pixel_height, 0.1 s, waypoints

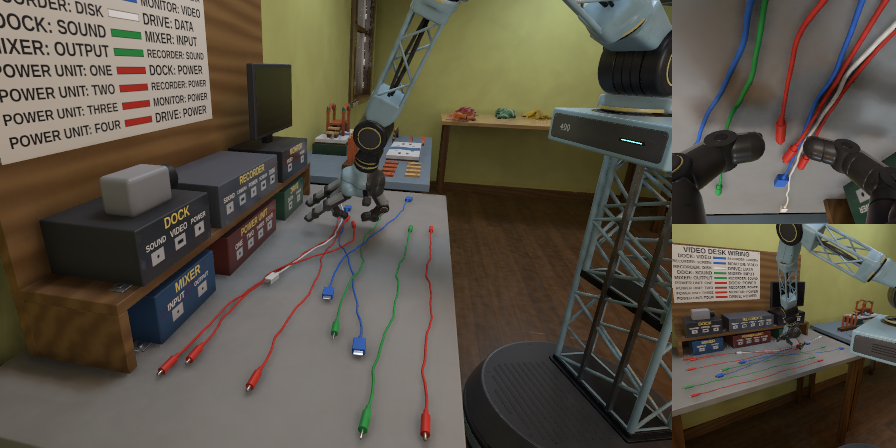R 59 389 1079, -11 92 38, -99 -10 -5, 34, tips 0 -29 158, 30 124 157, 0 28 160, -30 124 157. Camera 421, 1 35 94, 100 -2 0

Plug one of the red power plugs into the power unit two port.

R353217032500500500499t500501500i500501500m500499500r500500500
